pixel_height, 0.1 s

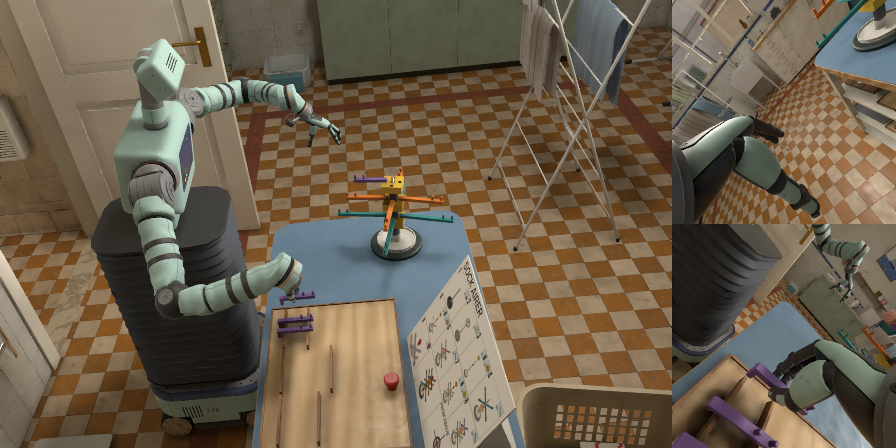R -237 1175 1219, 0 100 0, 4 0 100, 8, tips 13 29 103, 20 49 105, 5 50 105. L -157 1106 1873, 0 100 0, -100 0 -3, 81, tips 13 10 103, 18 -89 104, 3 -90 105. Base. Camera 1256, -6 61 79, 99 10 0

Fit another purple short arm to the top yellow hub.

R303280112500521500492t501509497i499494498m499497498 L323142150500500500500
